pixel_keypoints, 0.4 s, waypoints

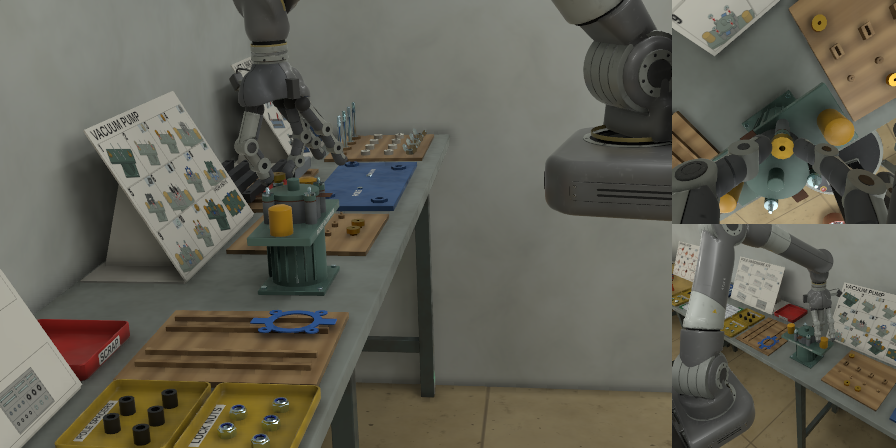R -95 -92 1646, 6 96 28, 76 -22 61, 20, tips 0 -24 176, 30 112 167, 0 19 178, -30 109 169. Base. Camera 541, -6 -96 -27

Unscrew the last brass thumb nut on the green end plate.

R436306500441418500442412500t500503499i500499500m500494498r500499500 B500500500
